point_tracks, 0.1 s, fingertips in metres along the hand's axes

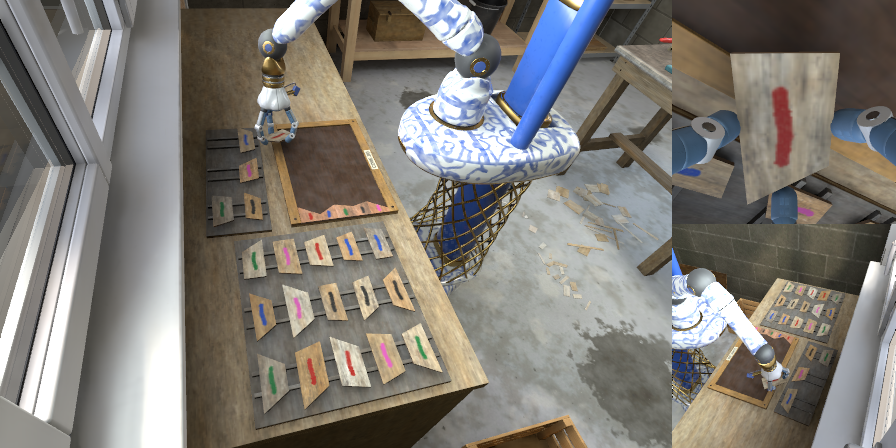R -181 -259 1164, -7 80 59, 38 57 -73, 60, tips 0 -38 146, 34 20 146, -32 19 147. Base. Camera 781, 10 -65 -76
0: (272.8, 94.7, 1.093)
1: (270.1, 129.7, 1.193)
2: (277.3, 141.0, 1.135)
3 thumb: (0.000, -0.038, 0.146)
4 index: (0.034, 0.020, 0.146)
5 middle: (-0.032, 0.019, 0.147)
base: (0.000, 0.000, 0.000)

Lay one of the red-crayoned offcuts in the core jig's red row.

0: (278.2, 91.5, 1.108)
1: (272.9, 128.7, 1.195)
2: (285.3, 135.9, 1.156)
3 thumb: (0.000, -0.036, 0.146)
4 index: (0.031, 0.017, 0.146)
